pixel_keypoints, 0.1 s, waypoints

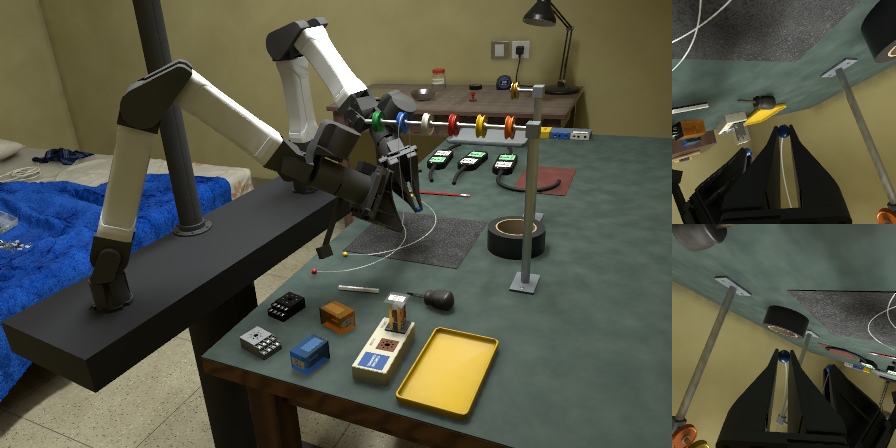R 114 7 1105, 87 31 38, -36 -10 93, 11. L 168 -37 1206, 32 79 -52, 93 -36 2, 10. Camera 576, -8 -91 -40

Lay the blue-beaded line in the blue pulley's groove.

R504474500561505503556503498 L558408500585469500574475500
